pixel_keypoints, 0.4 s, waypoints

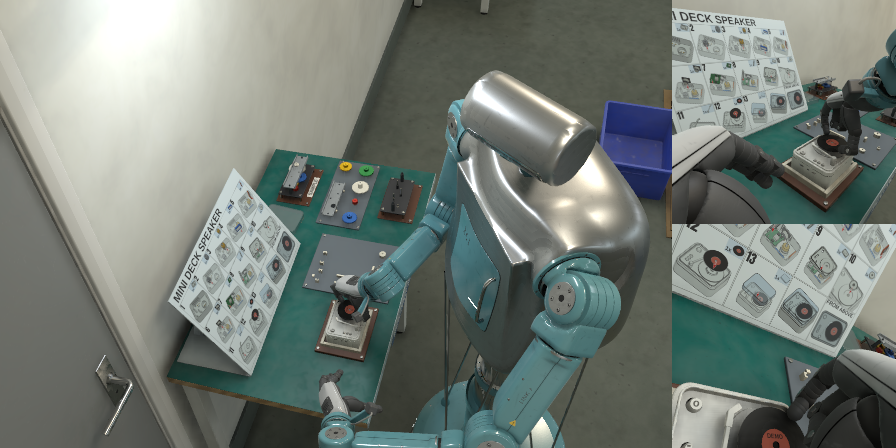R 35 208 1824, 4 67 74, -66 -54 53, 32, tips 15 14 111, 16 79 111, 7 44 66. L 45 357 1591, 57 3 82, 70 50 -50, 96, tips 15 12 123, 21 -106 124, 4 -106 125. Base. Camera 2367, -6 -66 -75

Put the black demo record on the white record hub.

R511583501518636502506620500t501502500i500499500m500500500 L488762500 B500500500
